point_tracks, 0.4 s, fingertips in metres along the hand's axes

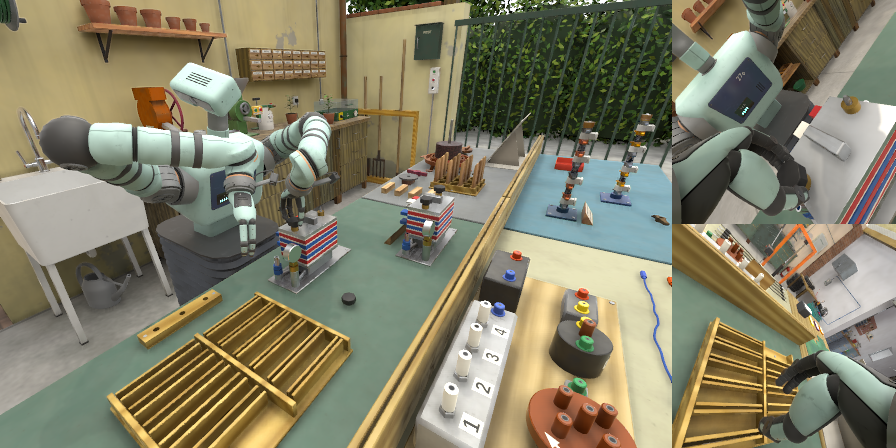R -190 47 673, -9 93 36, 28 37 -89, 38, tips 12 14 104, 20 64 105, 5 65 105. L -113 -10 855, 3 90 44, 69 30 -66, 28, tips 15 -18 104, 20 -59 105, 5 -60 105. Base. Camera 537, -3 -90 -44
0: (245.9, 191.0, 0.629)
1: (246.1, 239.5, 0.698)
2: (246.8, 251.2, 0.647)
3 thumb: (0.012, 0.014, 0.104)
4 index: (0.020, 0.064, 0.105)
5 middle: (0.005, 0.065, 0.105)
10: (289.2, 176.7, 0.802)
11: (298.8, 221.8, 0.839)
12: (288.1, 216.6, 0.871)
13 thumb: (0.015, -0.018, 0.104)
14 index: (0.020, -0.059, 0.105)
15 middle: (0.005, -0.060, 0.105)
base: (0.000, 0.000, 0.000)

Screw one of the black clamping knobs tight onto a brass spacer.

0: (245.6, 191.1, 0.629)
1: (245.8, 239.5, 0.698)
2: (246.5, 251.2, 0.647)
4 index: (0.020, 0.065, 0.105)
5 middle: (0.005, 0.064, 0.105)
10: (288.4, 175.8, 0.801)
11: (298.7, 221.3, 0.836)
12: (286.8, 215.5, 0.871)
13 thumb: (0.016, -0.015, 0.105)
14 index: (0.019, -0.063, 0.105)
15 middle: (0.005, -0.063, 0.106)
